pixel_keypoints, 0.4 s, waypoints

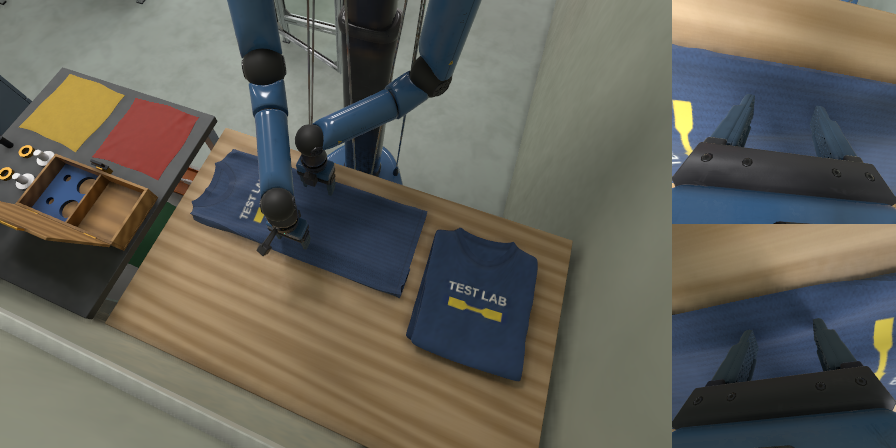R -119 41 970, 4 37 93, -92 -34 18, 69. L -51 -115 1030, 4 38 93, 92 34 -18, 70. Base. Camera 1759, -4 -37 -93

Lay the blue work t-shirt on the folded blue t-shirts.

R452503533472534530445518529 L479419529497456526470442526 B500500500
